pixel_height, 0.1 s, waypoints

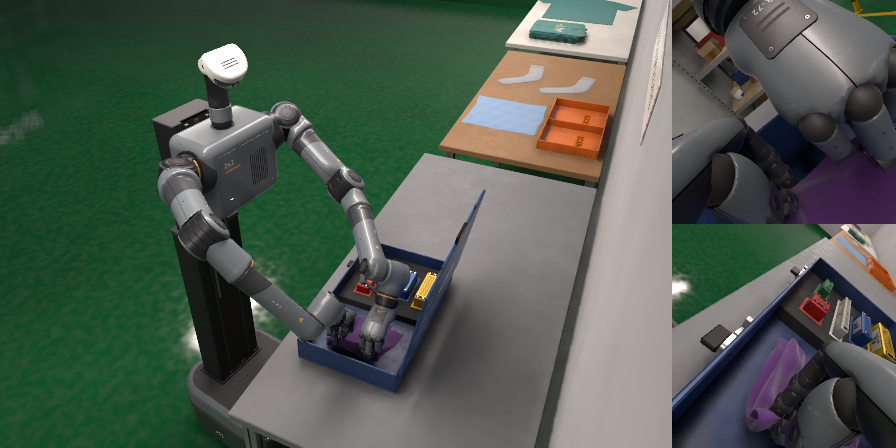R -24 1190 1102, -5 100 -7, 43 9 90, 0, tips 14 37 123, 24 51 125, 6 53 125, -14 43 57. L 65 1192 1056, -4 100 -8, 44 9 89, 0, tips 17 -42 123, 24 -54 126, 6 -50 124, -14 -43 56. Base. Camera 1237, -1 59 81, 100 2 0

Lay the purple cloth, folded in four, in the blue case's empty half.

R335341035499500500500t507536481i498479490m500481488r500499501 L367354034498499500501t505466481i498522490m500516489r500500500 B500500500
